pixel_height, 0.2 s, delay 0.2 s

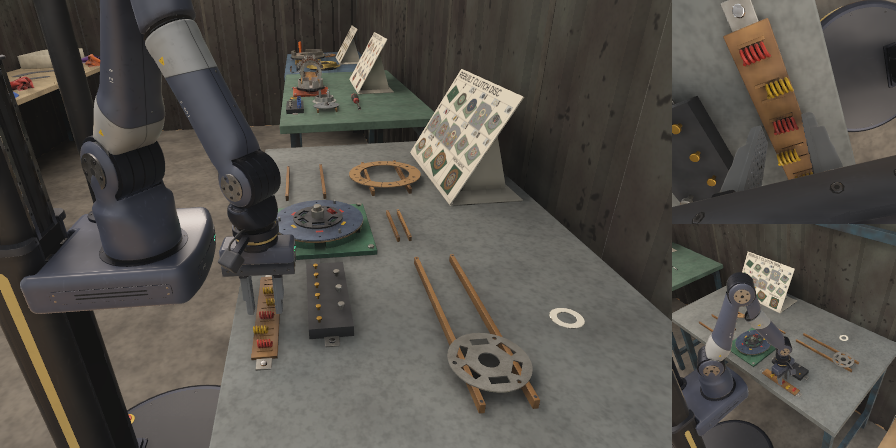R -132 462 615, 0 100 0, -100 0 -3, 35. Base. Camera 498, -1 46 89, 100 3 0

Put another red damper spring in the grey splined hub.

R265308027500500500500 B500500500
